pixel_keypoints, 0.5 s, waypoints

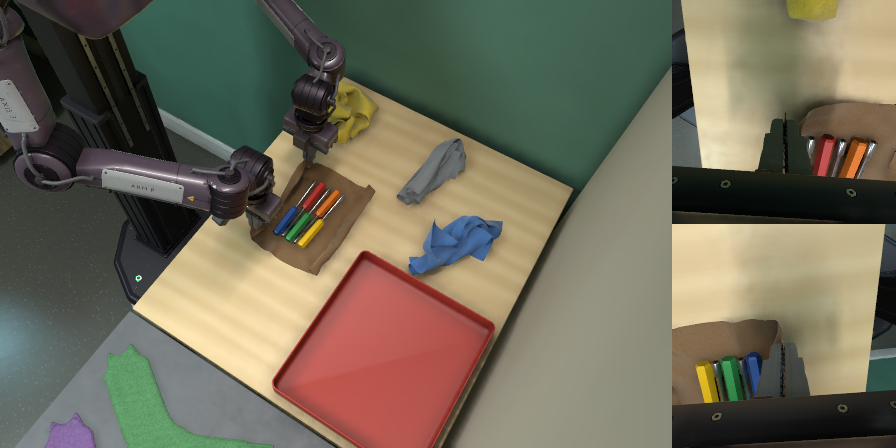R -170 -5 1256, -8 46 89, -84 -51 18, 2. L -60 -156 1342, -7 45 89, 84 50 -19, 2. Base. Camera 1957, 2 -48 -88

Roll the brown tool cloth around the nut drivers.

R414455513418499513412493511 L470351512473402511462393512 B500500500
